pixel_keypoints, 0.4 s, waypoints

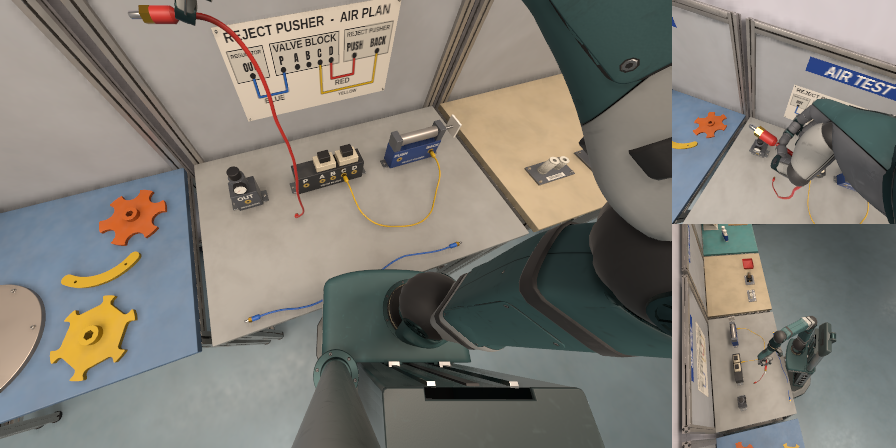R -160 -220 261, -39 59 71, -23 -80 55, 0, tips 18 37 107, 19 51 108, 7 45 63. Base. Head 0 64. Camera 1628, 0 -44 -90

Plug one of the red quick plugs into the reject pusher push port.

R473094791445243702448238702t502519488i504483487m500500500 B500500500
